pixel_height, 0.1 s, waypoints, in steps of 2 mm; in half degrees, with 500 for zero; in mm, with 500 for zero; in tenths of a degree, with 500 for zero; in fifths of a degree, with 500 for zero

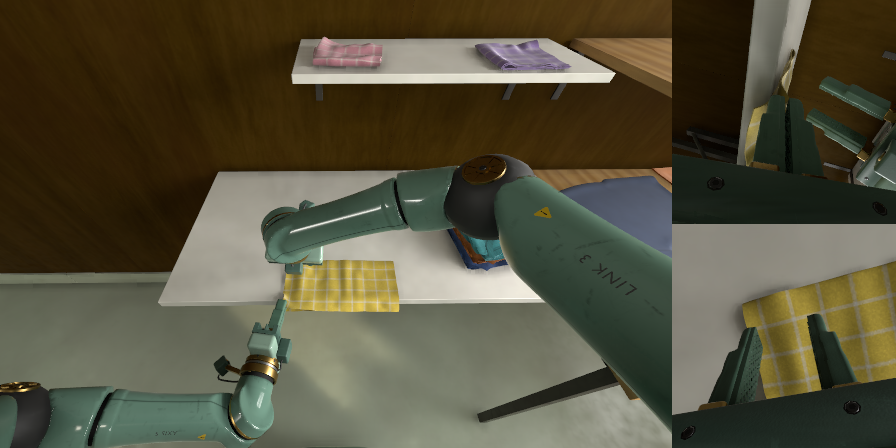R -84 529 360, -2 92 39, 100 4 -3, 37. L -123 571 265, 13 14 98, 1 -99 14, 2. Base. Head 0 48. Camera 1345, 0 74 67, 100 0 0

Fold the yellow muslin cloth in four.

R294260402498496496500 L280306387499500500498 B500500500 E499500
